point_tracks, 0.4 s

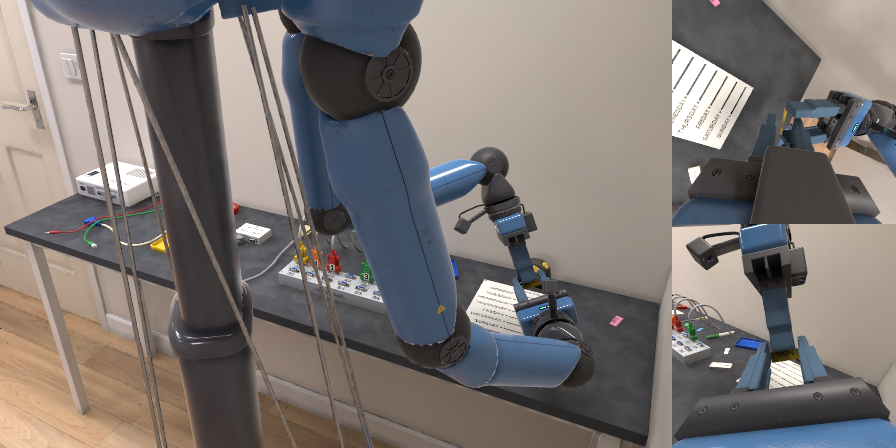R 375 114 1115, 0 -49 87, 92 -33 -19, 39. L 372 98 1129, 34 94 5, -16 11 -98, 24. Base. Camera 1610, -2 -89 -46
0: (548.9, 321.7, 1.011)
1: (514.0, 286.5, 1.121)
2: (544.1, 277.0, 1.110)
10: (505.2, 215.4, 1.123)
11: (527.3, 275.3, 1.108)
12: (523.6, 271.0, 1.151)
base: (0.000, 0.000, 0.000)

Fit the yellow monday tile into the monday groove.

0: (548.9, 321.8, 1.011)
1: (523.8, 283.4, 1.117)
2: (534.1, 280.2, 1.113)
10: (506.4, 219.1, 1.123)
11: (528.6, 279.0, 1.107)
12: (524.9, 274.5, 1.150)
